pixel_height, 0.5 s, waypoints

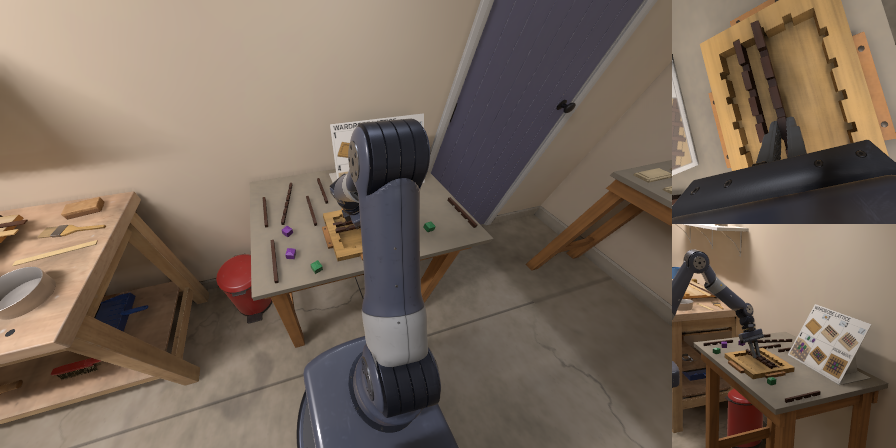R 101 613 567, 34 91 22, 26 14 -96, 11. Base. Camera 654, 0 73 68, 100 0 0

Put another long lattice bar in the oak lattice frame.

R362224034485500497489 B500500500
